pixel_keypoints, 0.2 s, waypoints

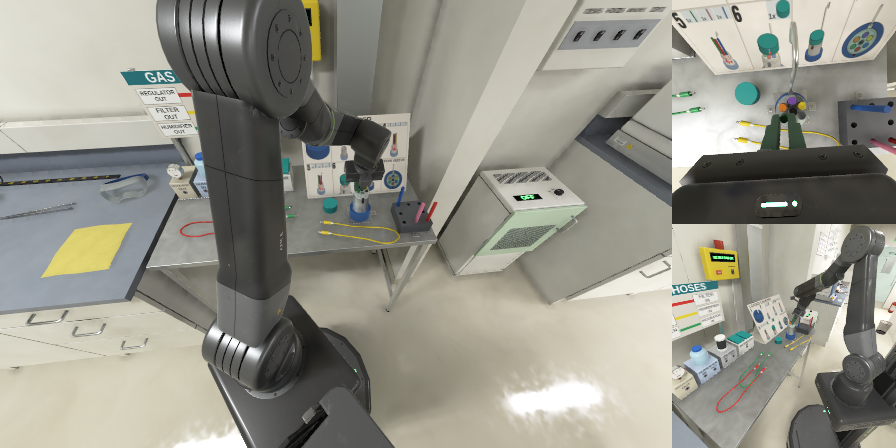R 78 -125 747, -4 33 94, 99 -8 7, 10. Base. Camera 664, 0 -63 -78

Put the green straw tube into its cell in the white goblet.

R528412500516443499529442501 B500500500
